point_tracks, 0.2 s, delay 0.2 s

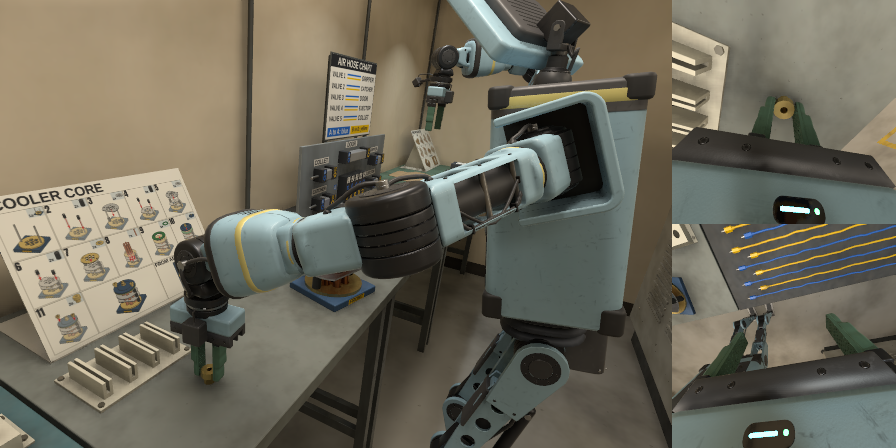R 320 -321 1296, -9 94 32, 46 -25 85, 110. L -216 247 671, -8 94 32, 95 17 -27, 26. Base. Camera 493, 9 -94 -32
0: (438.9, 86.8, 1.257)
1: (427.4, 126.1, 1.240)
2: (437.1, 124.6, 1.351)
10: (206.6, 306.4, 0.632)
11: (219.9, 371.9, 0.664)
12: (196.7, 364.6, 0.677)
base: (0.000, 0.000, 0.000)

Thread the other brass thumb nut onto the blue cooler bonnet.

10: (214.3, 281.4, 0.637)
11: (225.2, 346.4, 0.672)
12: (205.5, 341.7, 0.679)
